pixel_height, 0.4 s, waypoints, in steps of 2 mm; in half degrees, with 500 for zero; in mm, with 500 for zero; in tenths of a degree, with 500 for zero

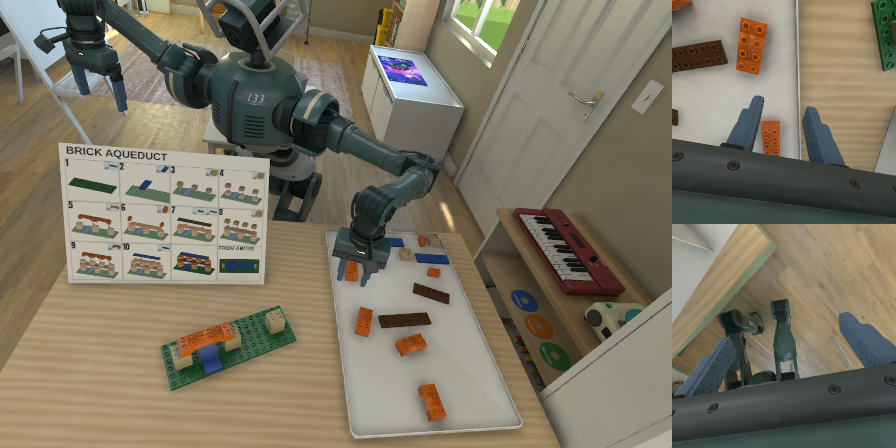R -490 452 856, 0 100 0, -90 0 43, 110. L 142 617 525, 0 100 0, -98 0 19, 42. Base. Camera 1526, 11 66 74, 99 -17 0

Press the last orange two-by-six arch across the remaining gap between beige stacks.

R102096537 L353255428499475500500 B500500500
